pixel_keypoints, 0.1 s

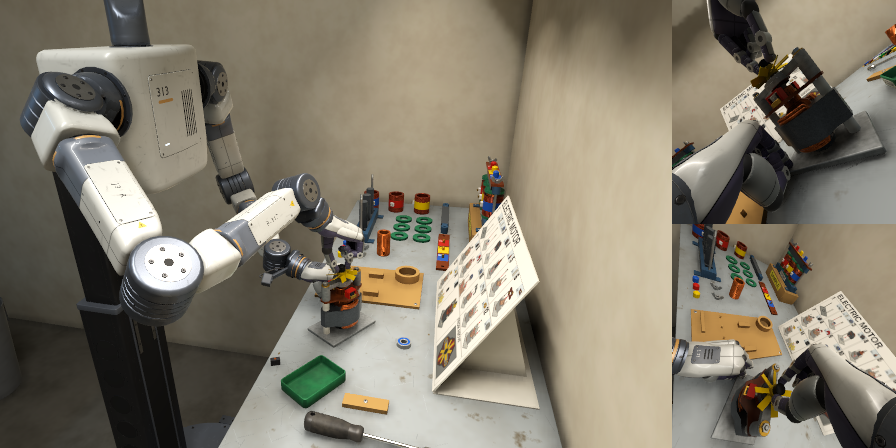R 13 90 1009, 4 91 41, 85 -25 46, 7, tips 15 31 124, 16 61 127, 7 44 74, -10 40 66, -22 39 59. L 29 198 1128, 59 81 7, -71 47 53, 0, tips 21 -44 81, 18 -47 124, 6 -44 75, -10 -40 66, -22 -39 59. Base. Camera 644, -1 -92 -39

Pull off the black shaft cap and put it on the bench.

R504486501502562502509558499t501511496i502484494m500500500r500500500l501500500 L482565504508626505514621505t500499500i502512495m500500500r500500500l500500500 B500500500
